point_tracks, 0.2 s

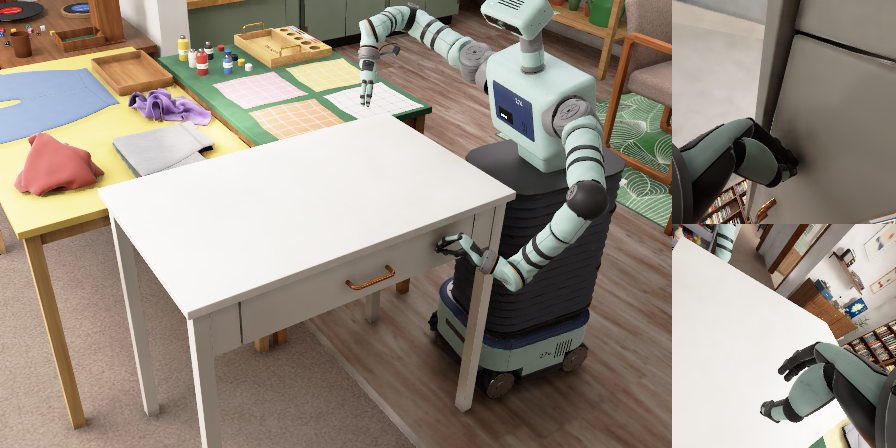R 96 -372 2171, -2 84 55, -21 53 -82, 40, tips 13 13 105, 18 66 105, 4 65 105. L 273 62 1912, -88 14 45, 34 85 41, 0, tips 10 -33 104, 18 -37 104, 3 -41 105. Base. Camera 1853, 2 -84 -55
0: (368.9, 59.9, 2.106)
1: (368.8, 94.6, 2.196)
2: (365.3, 102.4, 2.147)
3: (0.013, 0.013, 0.105)
4: (0.018, 0.066, 0.105)
5: (0.004, 0.065, 0.105)
10: (483.3, 241.0, 1.858)
11: (439.9, 249.8, 1.916)
12: (437.7, 243.5, 1.908)
13: (0.010, -0.033, 0.104)
14: (0.018, -0.037, 0.104)
15: (0.003, -0.041, 0.105)
base: (0.000, 0.000, 0.000)

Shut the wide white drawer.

0: (368.9, 59.9, 2.106)
1: (368.8, 94.6, 2.196)
2: (365.2, 102.4, 2.147)
4: (0.017, 0.066, 0.105)
10: (481.3, 240.0, 1.863)
11: (438.1, 248.7, 1.921)
12: (436.0, 242.4, 1.913)
13: (0.011, -0.037, 0.102)
14: (0.019, -0.043, 0.105)
